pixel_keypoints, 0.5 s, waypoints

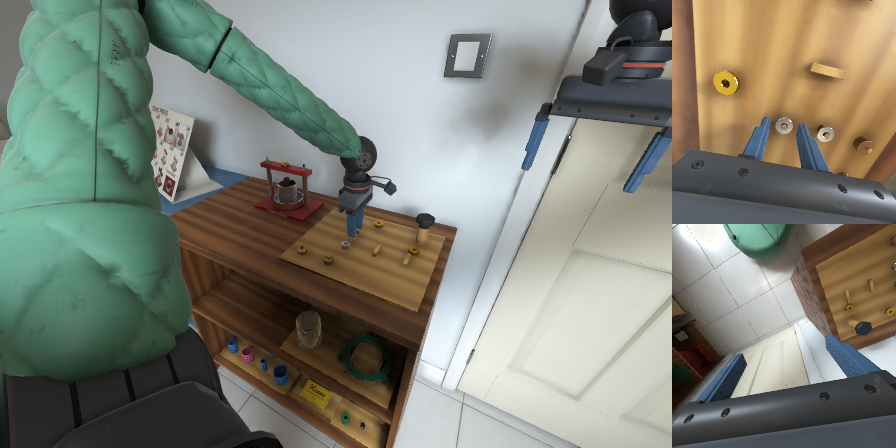R 348 -77 398, 0 84 54, -74 -36 57, 110. L 53 12 764, 0 84 54, -48 47 -74, 37. Camera 1261, 0 -84 -54

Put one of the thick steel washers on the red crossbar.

R783280499 L520448503514514503522499502
